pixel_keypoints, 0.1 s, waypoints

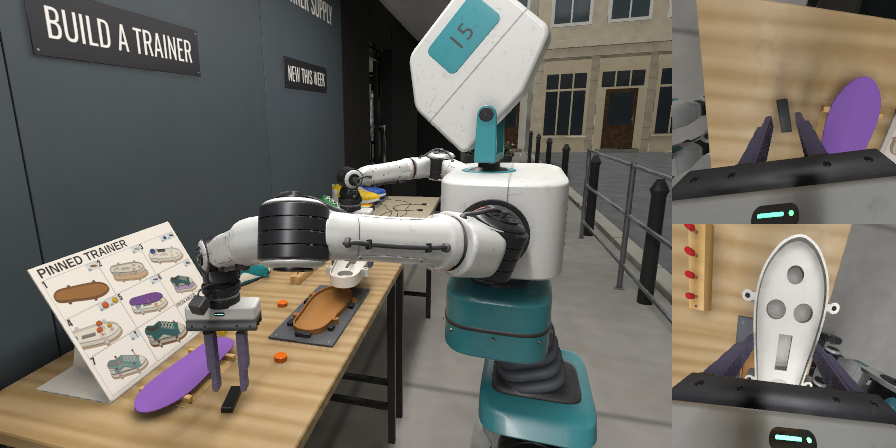R 50 115 1370, 4 96 27, 96 3 -26, 103. L -201 303 856, 3 97 22, -100 2 6, 42. Base. Camera 526, -3 -97 -23

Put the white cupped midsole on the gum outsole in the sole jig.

R508507450490565450528568452 L389648500379735500410735500
